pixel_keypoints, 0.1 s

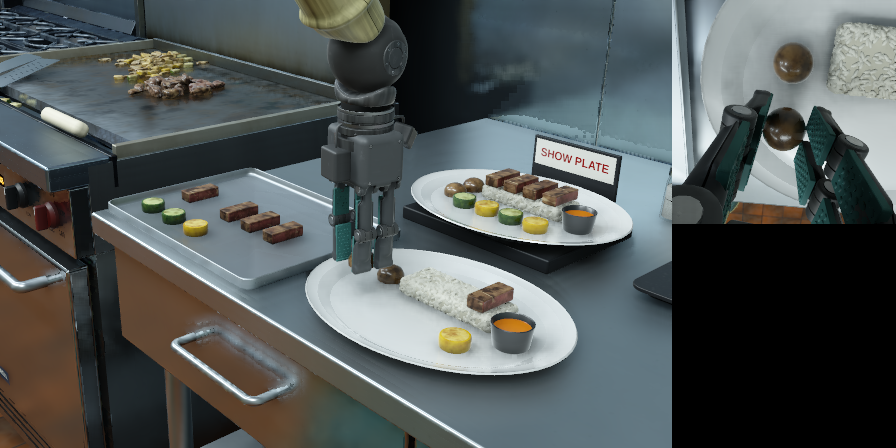R 31 29 1011, -1 93 37, 52 32 -79, 31. Camera 458, 2 -93 -37

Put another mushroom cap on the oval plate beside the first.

R528405505515539503536560507
